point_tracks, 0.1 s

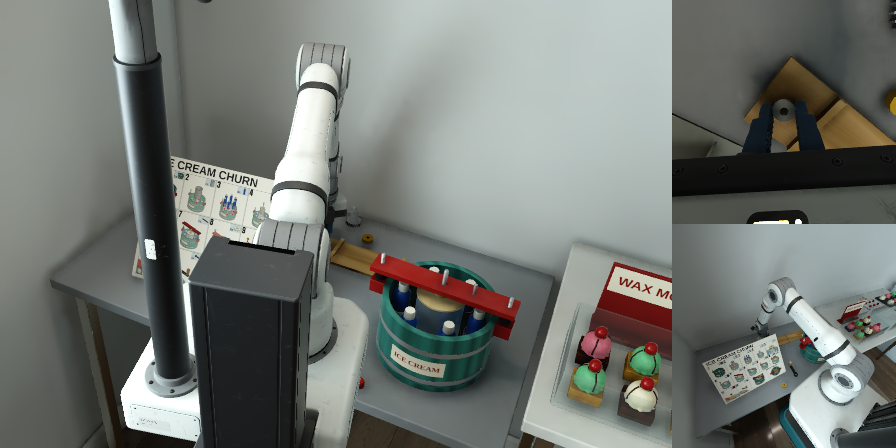R -38 34 1763, -6 80 60, 94 -15 30, 22. Base. Camera 1852, 6 -80 -59
0: (322.5, 197.8, 1.691)
1: (312.2, 237.7, 1.756)
2: (327.8, 235.1, 1.769)
base: (0.000, 0.000, 0.000)

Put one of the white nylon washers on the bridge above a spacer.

0: (323.4, 182.8, 1.665)
1: (313.9, 223.8, 1.731)
2: (327.8, 221.6, 1.742)
